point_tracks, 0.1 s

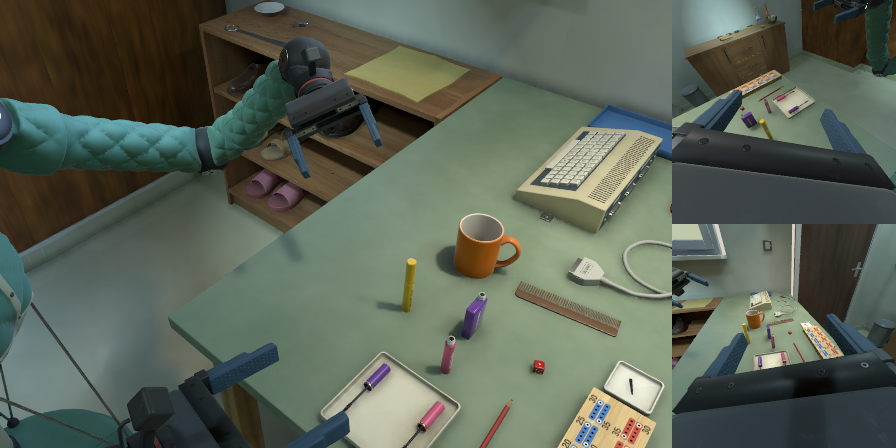R -36 156 536, 80 -34 49, 59 35 -73, 110. L 6 -109 875, 29 81 -51, -91 39 11, 110. Camera 759, -1 -76 -65
0: (177.7, 456.5, 0.477)
1: (262.6, 352.9, 0.584)
2: (337.9, 430.3, 0.489)
10: (317.7, 97.8, 0.935)
11: (300.6, 169.4, 0.882)
12: (377.6, 135.2, 0.867)

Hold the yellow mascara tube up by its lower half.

0: (177.6, 456.4, 0.477)
1: (262.5, 352.7, 0.584)
2: (337.8, 430.0, 0.489)
10: (336.8, 125.5, 0.939)
11: (310.9, 195.4, 0.885)
12: (391.2, 170.6, 0.867)
